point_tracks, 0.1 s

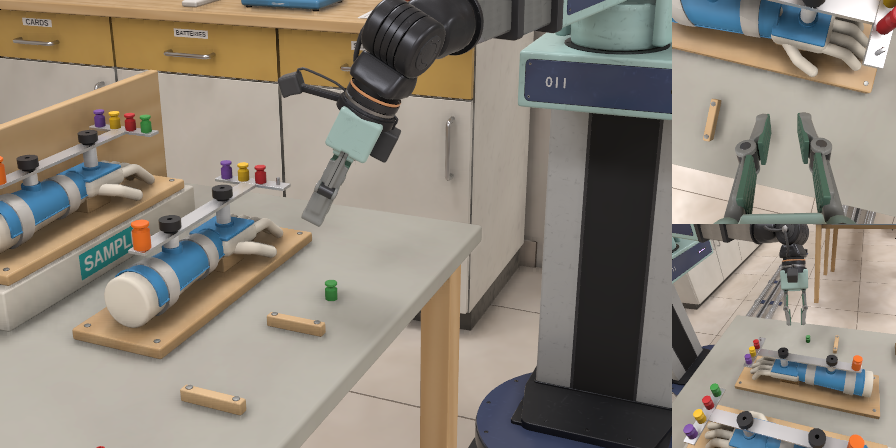R -20 -22 1211, -42 81 41, 18 -37 91, 27. Camera 516, -2 -93 -37
0: (360.8, 119.1, 1.162)
1: (314.1, 211.7, 1.190)
2: (321.9, 197.7, 1.233)

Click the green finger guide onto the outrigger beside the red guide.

0: (378.6, 155.0, 1.145)
1: (331.9, 249.6, 1.168)
2: (336.0, 234.0, 1.212)
